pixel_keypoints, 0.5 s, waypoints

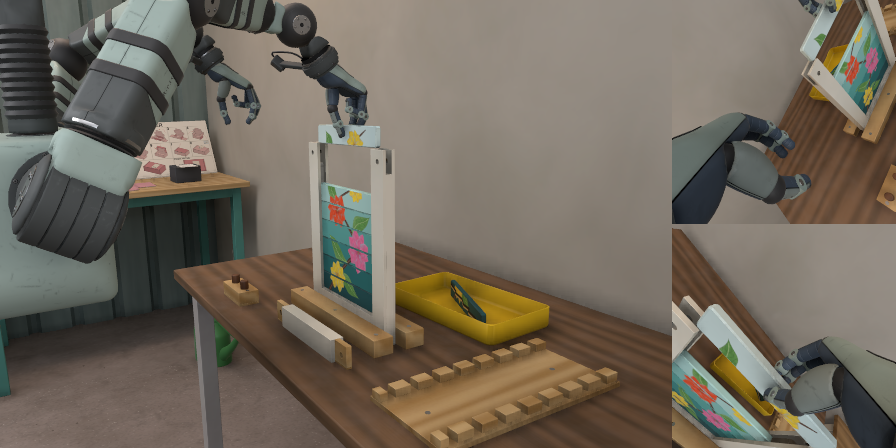R 18 -168 1048, 4 98 19, 87 -12 48, 6, tips 12 31 105, 20 49 105, 5 49 105, -8 36 48. L -204 -220 1219, 1 98 21, -99 5 -16, 30, tips 13 -18 104, 20 -61 105, 5 -61 105, -8 -34 55. Base. Camera 422, -3 -98 -21

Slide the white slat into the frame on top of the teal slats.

R507261501504363502513363499t501508497i499496498m500497499r500500500 L399254500388343499415342500t500501500i500500500m500500500r500500500 B500500500
